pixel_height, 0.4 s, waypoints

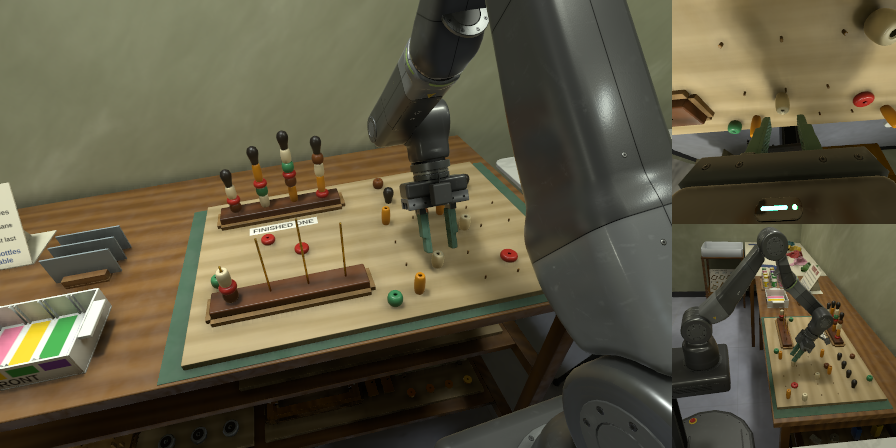R 152 461 510, 9 87 -49, 98 0 18, 37. Base. Camera 533, -6 61 79, 100 9 0

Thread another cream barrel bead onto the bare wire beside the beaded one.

R437257036
